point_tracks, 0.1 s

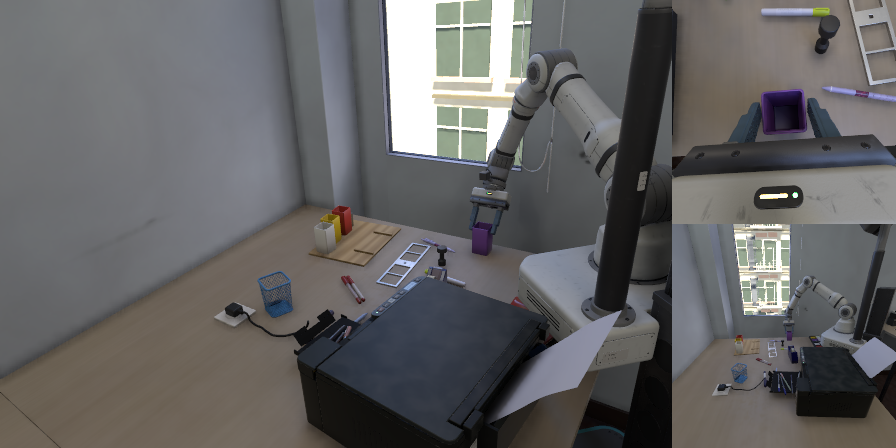R 453 14 1525, -28 95 -9, -81 -18 56, 58. Base. Camera 785, -9 -90 -43
0: (491.5, 190.6, 1.536)
1: (494.2, 229.9, 1.503)
2: (469.5, 225.1, 1.547)
base: (0.000, 0.000, 0.000)

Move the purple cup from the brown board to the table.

0: (491.5, 190.7, 1.536)
1: (494.9, 230.1, 1.502)
2: (468.8, 225.1, 1.548)
